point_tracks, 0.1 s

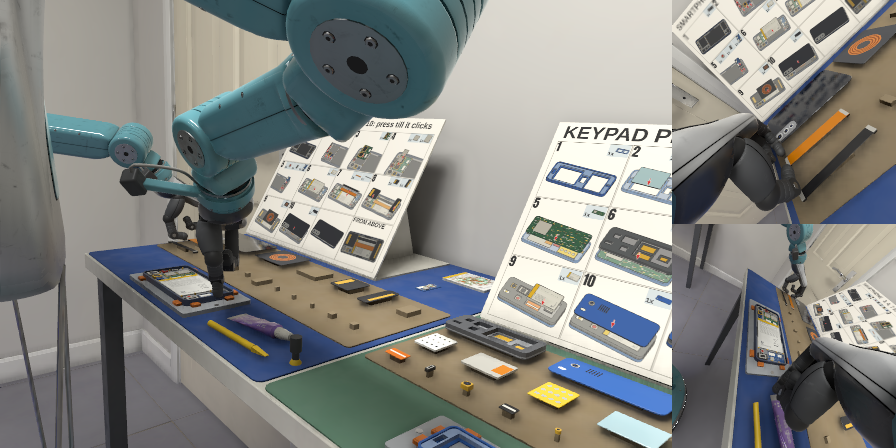R -146 81 670, -4 98 19, -6 -19 98, 0, tips 21 44 80, 17 47 124, 6 44 74. L -296 35 1088, -2 98 20, -78 11 -61, 7, tips 17 -31 106, 18 -63 108, 6 -44 74. Base. Camera 252, 4 -98 -19
0: (218.6, 192.5, 0.647)
1: (217.5, 289.6, 0.660)
2: (220.0, 284.6, 0.680)
3: (0.021, 0.044, 0.080)
4: (0.017, 0.047, 0.124)
5: (0.006, 0.044, 0.074)
10: (188.3, 181.6, 1.064)
11: (183.9, 240.9, 1.080)
12: (196.6, 239.2, 1.096)
13: (0.017, -0.031, 0.106)
14: (0.018, -0.063, 0.108)
15: (0.006, -0.044, 0.074)
base: (0.000, 0.000, 0.000)

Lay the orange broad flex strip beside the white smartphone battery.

0: (218.6, 192.5, 0.647)
1: (217.5, 289.5, 0.660)
2: (220.0, 284.6, 0.680)
4: (0.017, 0.048, 0.125)
10: (188.3, 181.6, 1.064)
11: (185.3, 240.7, 1.081)
12: (195.2, 239.4, 1.094)
13: (0.017, -0.035, 0.106)
14: (0.018, -0.059, 0.108)
15: (0.006, -0.044, 0.075)
